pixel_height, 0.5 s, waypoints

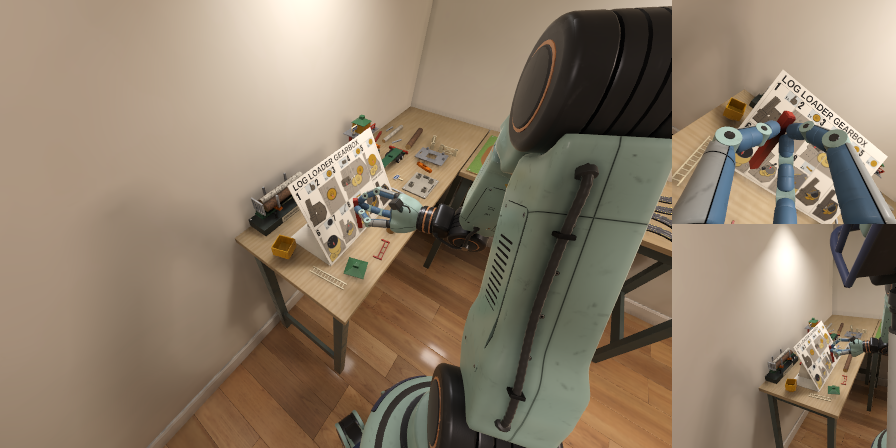R 66 451 469, -84 22 50, 49 -11 86, 7, tips 0 -14 145, 8 7 145, -7 7 145. Base. Camera 719, 0 74 67, 100 0 0

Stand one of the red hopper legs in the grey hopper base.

R398220149507567517493t500503499i499497499m501496498
